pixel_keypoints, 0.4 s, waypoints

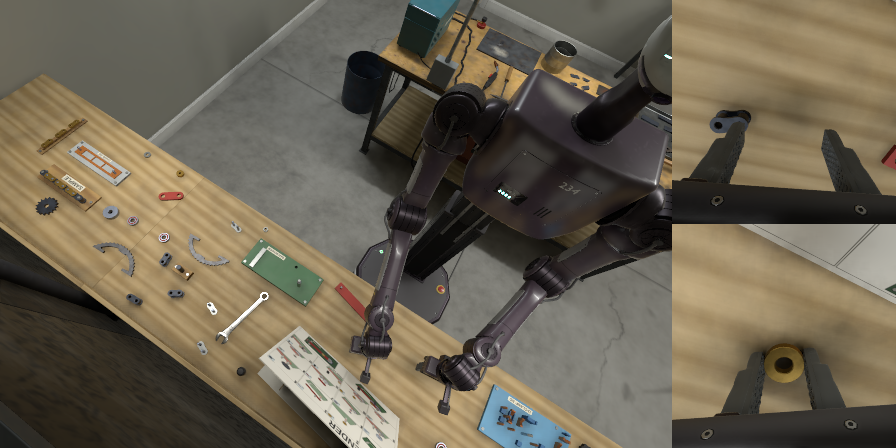R 89 414 1100, -11 41 90, -98 -21 -2, 33. L 285 451 1011, -11 41 90, -90 -43 9, 66. Base. Camera 1967, 11 -42 -90

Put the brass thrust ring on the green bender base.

R535671425534679433520675432 L609720500 B500500500
